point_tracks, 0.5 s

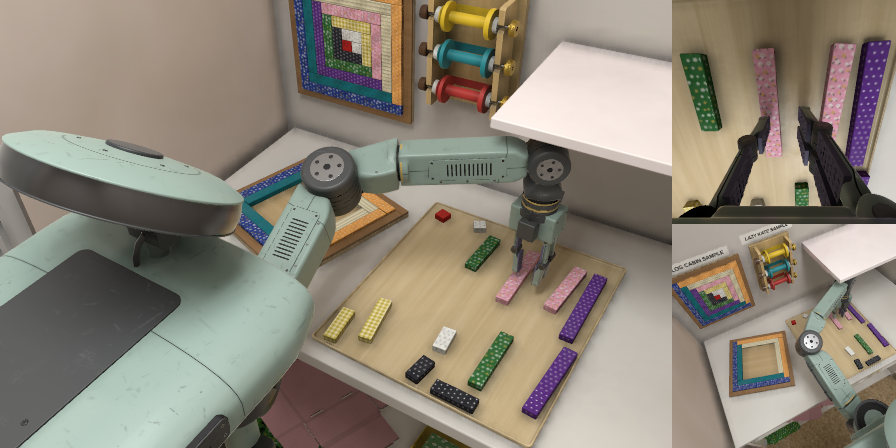R 362 81 1271, 5 77 63, 78 36 -51, 34. Base. Camera 939, -6 -77 -63
0: (536.6, 216.4, 1.195)
1: (515.0, 260.7, 1.285)
2: (541.5, 272.0, 1.257)
base: (0.000, 0.000, 0.000)

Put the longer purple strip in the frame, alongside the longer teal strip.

0: (599.2, 231.3, 1.151)
1: (572.5, 276.7, 1.240)
2: (602.0, 287.6, 1.214)
